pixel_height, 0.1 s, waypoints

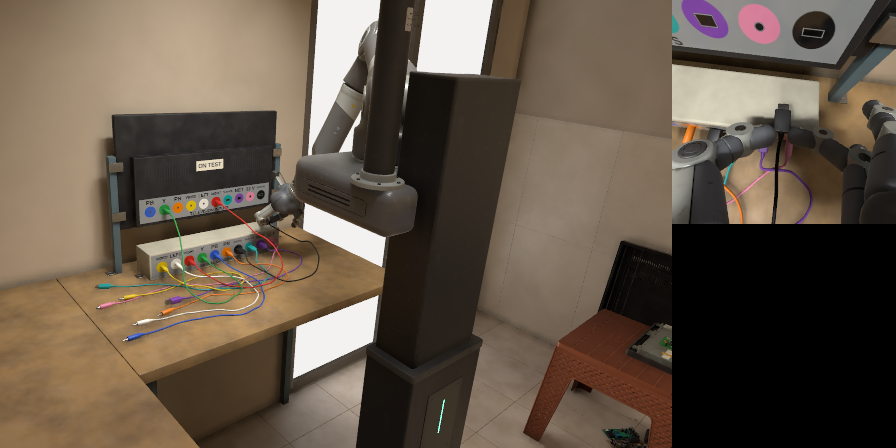R -171 563 1590, -49 74 45, 68 0 73, 11, tips 0 -21 159, 30 97 175, 0 14 161, -30 97 175. Base. Camera 675, 3 33 94, 100 -8 0

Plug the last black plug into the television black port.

R267222101500512500489t500523484i500499501m500466475r500499501
